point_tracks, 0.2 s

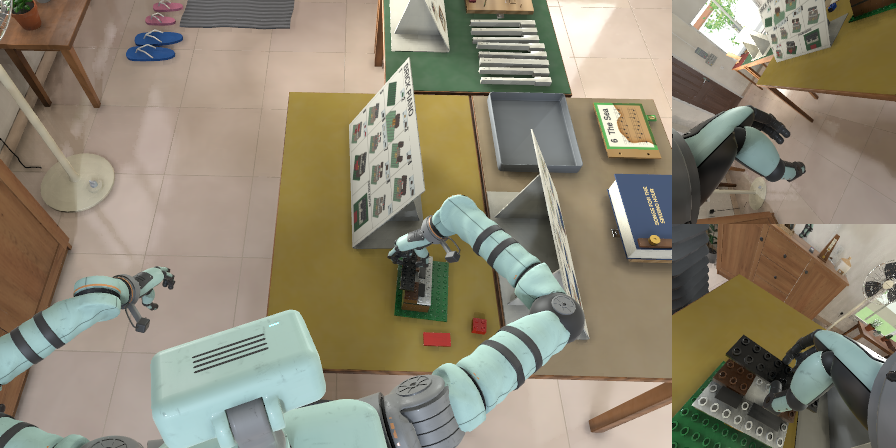R 167 96 1251, 5 69 72, -97 -13 20, 17, tips 14 16 91, 15 55 92, 5 37 57. L -370 151 1140, 0 52 86, -40 79 -47, 39, tips 12 -13 104, 18 -65 105, 3 -65 105. Base. Camera 2014, 0 -52 -86
0: (409.2, 229.0, 1.165)
1: (414.6, 265.4, 1.248)
2: (398.8, 263.0, 1.255)
3: (0.014, 0.016, 0.091)
4: (0.015, 0.055, 0.092)
5: (0.005, 0.037, 0.057)
10: (143.3, 269.2, 1.037)
11: (153.0, 306.0, 1.126)
12: (168.2, 282.5, 1.154)
13: (0.012, -0.013, 0.104)
14: (0.018, -0.065, 0.105)
15: (0.003, -0.065, 0.105)
base: (0.000, 0.000, 0.000)

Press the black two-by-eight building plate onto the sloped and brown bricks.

0: (413.1, 234.5, 1.177)
1: (418.9, 270.1, 1.259)
2: (404.0, 268.7, 1.265)
3: (0.013, 0.018, 0.090)
4: (0.015, 0.053, 0.091)
10: (143.2, 269.2, 1.037)
11: (152.9, 306.0, 1.126)
12: (168.2, 282.4, 1.154)
13: (0.013, -0.013, 0.104)
15: (0.003, -0.066, 0.105)
